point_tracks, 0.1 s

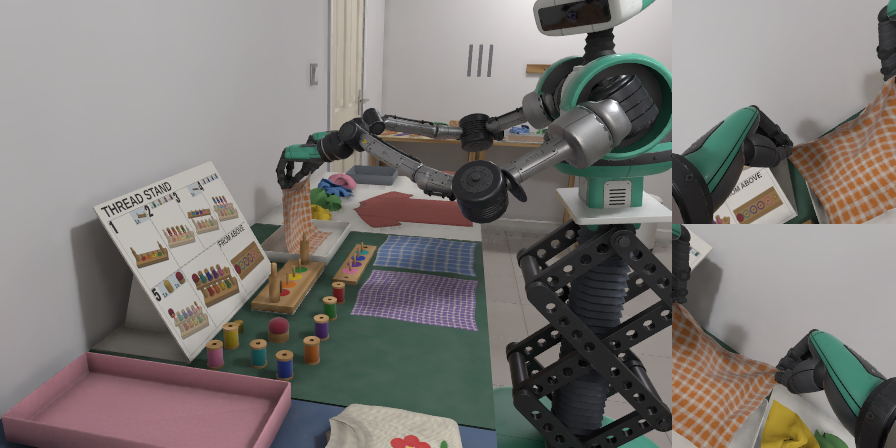R -75 -160 1505, -45 87 22, -89 -44 -6, 0, tips 14 39 125, 19 50 125, 4 47 125, -13 47 122, -27 48 110. L -116 -103 1316, -40 78 48, 84 52 -14, 0, tips 14 -43 124, 20 -52 126, 4 -46 125, -13 -47 122, -28 -49 109. Base. Camera 496, 1 -95 -30
0: (327.3, 128.2, 1.479)
1: (311.7, 168.1, 1.506)
2: (305.4, 165.0, 1.505)
3: (0.014, 0.039, 0.125)
4: (0.019, 0.050, 0.125)
5: (0.004, 0.047, 0.125)
6: (-0.013, 0.047, 0.122)
7: (-0.027, 0.048, 0.110)
10: (306.0, 139.9, 1.259)
11: (291.5, 183.4, 1.315)
12: (284.8, 179.4, 1.318)
13: (0.014, -0.043, 0.124)
14: (0.020, -0.052, 0.126)
15: (0.004, -0.046, 0.125)
16: (-0.013, -0.047, 0.122)
17: (-0.028, -0.049, 0.109)
base: (0.000, 0.000, 0.000)

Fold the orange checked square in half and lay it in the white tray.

0: (324.1, 133.0, 1.483)
1: (308.3, 172.6, 1.510)
2: (302.0, 169.3, 1.509)
3: (0.017, 0.059, 0.117)
4: (0.020, 0.039, 0.121)
5: (0.005, 0.043, 0.123)
10: (302.6, 145.3, 1.263)
11: (287.7, 188.2, 1.319)
12: (281.0, 184.1, 1.322)
13: (0.017, -0.060, 0.118)
14: (0.020, -0.040, 0.122)
15: (0.004, -0.042, 0.123)
